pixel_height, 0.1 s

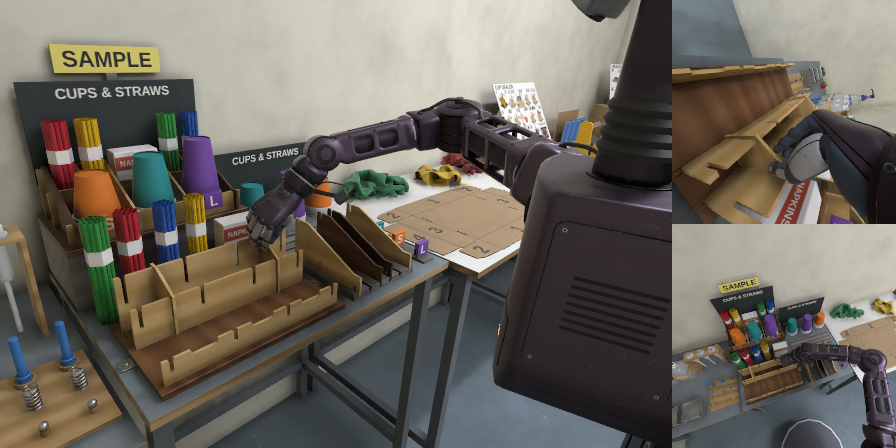R -116 360 744, -32 90 29, -55 8 -83, 12, tips 13 25 104, 17 49 107, 4 50 104, -11 46 103, -23 45 92. Base. Camera 452, 2 39 92, 100 -5 0

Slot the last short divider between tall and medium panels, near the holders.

R268229118500500500517t500494500i500512498m500508501r500514500l499514500 B500500500
